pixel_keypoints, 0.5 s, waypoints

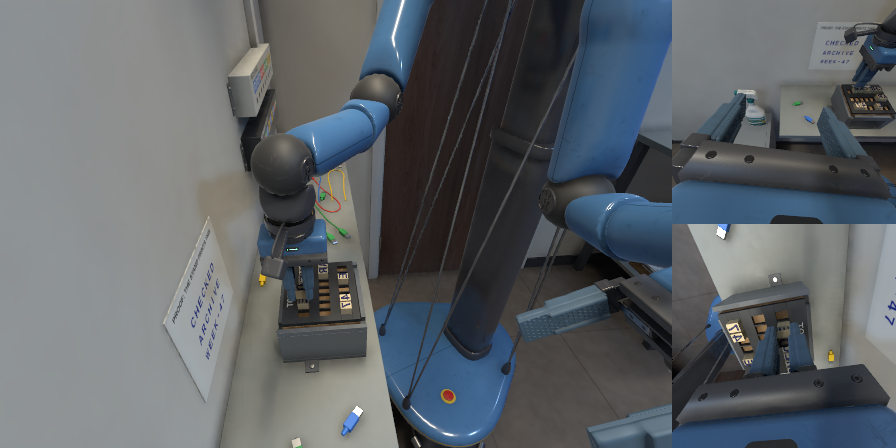R -58 106 549, 4 80 60, -100 7 -3, 17. L 182 118 268, -89 40 22, 2 -46 89, 94. Base. Camera 552, -3 -80 -59

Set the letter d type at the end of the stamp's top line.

R455523477474609479454611479 L881645501 B500500500
